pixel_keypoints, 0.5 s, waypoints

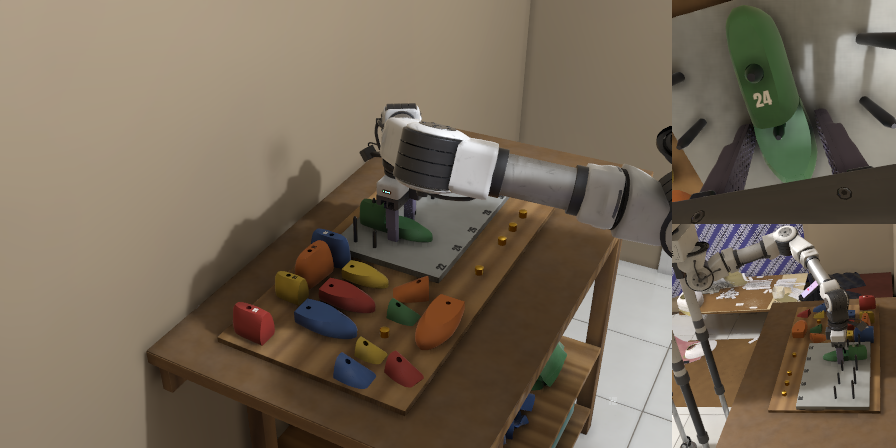R 127 5 1641, 4 85 53, 52 -47 71, 56. Base. Camera 928, -4 -84 -54

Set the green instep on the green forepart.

R564402487555500486574470489 B500500500
